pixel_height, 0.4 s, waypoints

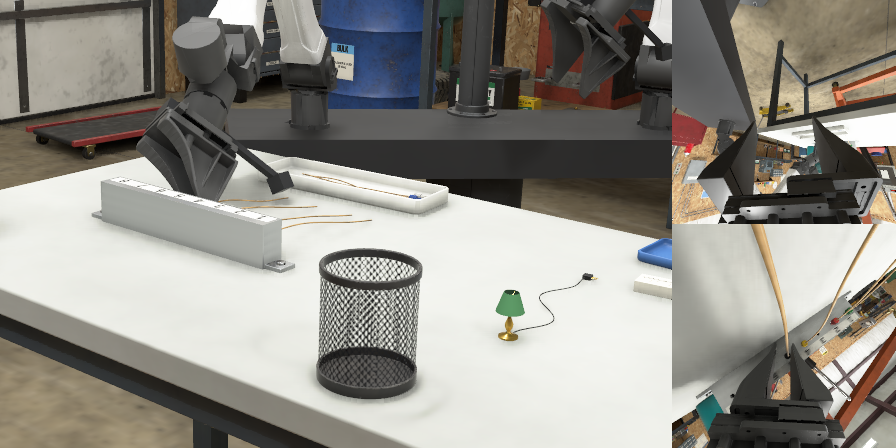R -141 369 1222, -16 48 -86, 61 -64 -47, 20. L 359 279 1645, -61 78 -11, 33 13 -93, 75. Camera 389, 1 30 96, 100 -3 0

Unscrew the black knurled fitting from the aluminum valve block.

R198205030491500494483
